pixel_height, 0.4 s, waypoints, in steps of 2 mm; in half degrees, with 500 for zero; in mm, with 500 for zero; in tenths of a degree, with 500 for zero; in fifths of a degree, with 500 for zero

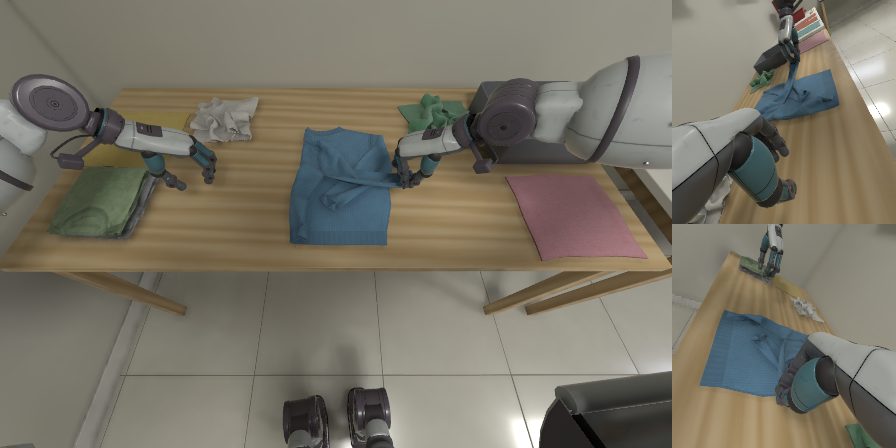R 179 495 414, 0 100 0, -87 0 49, 0, tips 20 48 154, 29 59 154, 6 63 155. L -346 476 401, 0 100 0, -90 0 -44, 40, tips 21 -27 153, 30 -88 155, 6 -88 154. Base. Head -6 60. Camera 1381, 0 86 50, 100 0 0

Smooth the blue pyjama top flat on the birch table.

R401176453500500500501t505532486i500482492m501491495 L193179452500500500501t501500500i500500500 B500500500
